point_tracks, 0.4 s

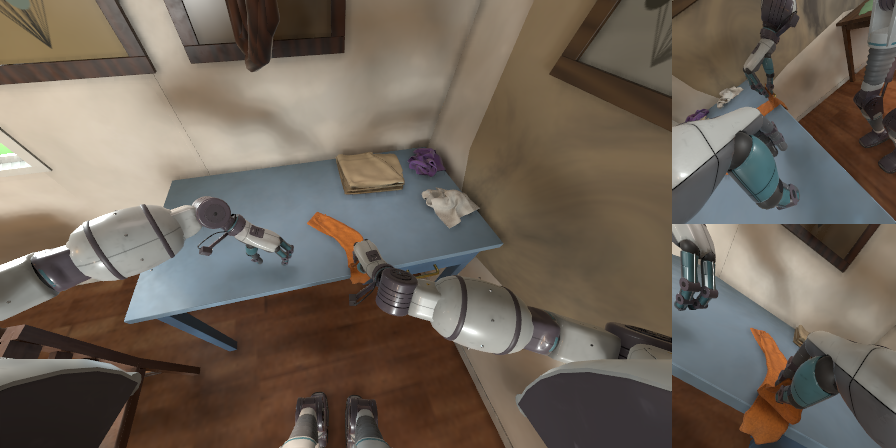R 80 130 756, -6 36 93, -20 -92 34, 0, tips 21 49 155, 30 67 156, 5 62 155. L -217 121 757, -1 62 78, -100 2 -3, 62, tips 21 -17 154, 29 -99 155, 6 -99 155. Base. Head 0 52. Camera 1542, 0 -61 -79
0: (365.5, 253.2, 0.645)
1: (359.5, 264.4, 0.753)
2: (358.1, 258.6, 0.760)
3: (0.021, 0.049, 0.155)
4: (0.030, 0.067, 0.156)
5: (0.005, 0.062, 0.155)
10: (262.1, 238.5, 0.663)
11: (258.5, 259.1, 0.755)
12: (283.0, 258.4, 0.758)
13: (0.021, -0.017, 0.154)
14: (0.029, -0.099, 0.155)
15: (0.006, -0.099, 0.155)
base: (0.000, 0.000, 0.000)
head: (0.001, 0.908)

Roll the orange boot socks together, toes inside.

0: (368.8, 267.5, 0.636)
1: (360.6, 269.9, 0.751)
2: (359.4, 263.9, 0.755)
3: (0.022, 0.067, 0.149)
4: (0.029, 0.055, 0.152)
5: (0.006, 0.056, 0.152)
10: (262.1, 238.5, 0.663)
11: (258.5, 259.0, 0.755)
12: (283.0, 258.4, 0.758)
13: (0.021, -0.017, 0.153)
head: (0.003, 0.909)
